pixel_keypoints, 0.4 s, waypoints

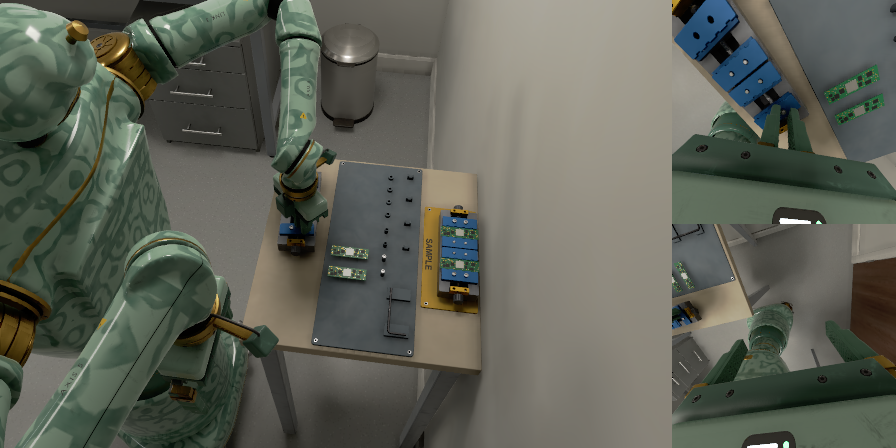R -155 166 666, -1 55 83, -13 83 -55, 110. L -67 1 1076, -1 55 84, 62 66 -43, 12. Base. Camera 1804, 1 -55 -83

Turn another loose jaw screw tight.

R355640500 L463446504469505506463495501
